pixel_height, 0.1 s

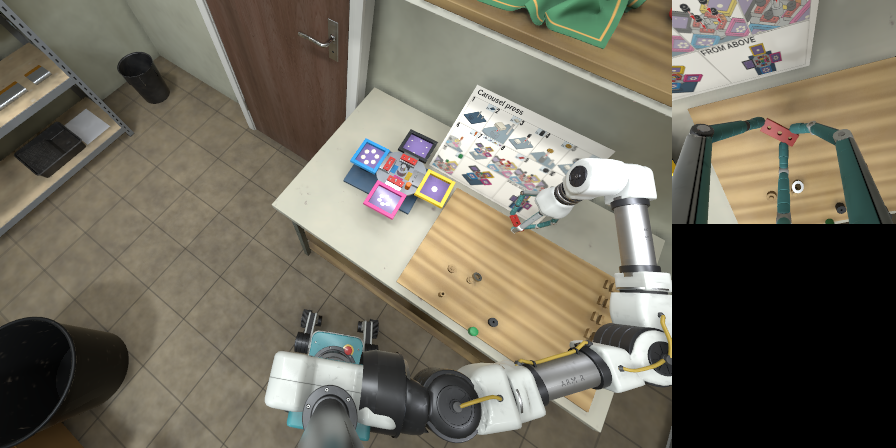R 561 854 326, 0 100 0, 18 0 -98, 36, tips 0 -39 199, 15 8 200, -15 8 200. Base. Camera 958, -1 93 36, 100 1 0

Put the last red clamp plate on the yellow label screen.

R492210112500531501485t500507499i487494495m513494495
